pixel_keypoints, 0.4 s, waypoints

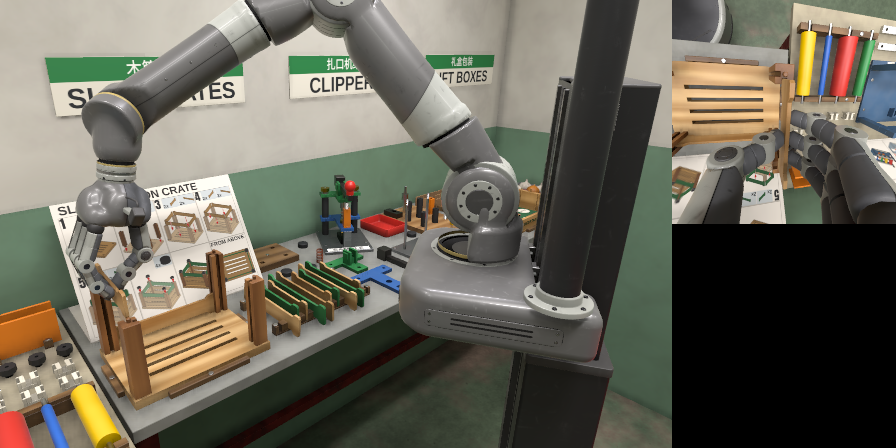R -386 96 809, -15 96 23, -74 4 -67, 1, tips 0 -11 175, 30 14 177, 0 14 177, -30 14 177. Base. Camera 570, 0 -94 -34

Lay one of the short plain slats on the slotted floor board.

R282493509282592505273594509t500512494i500494498m500493497r500494498 B500500500
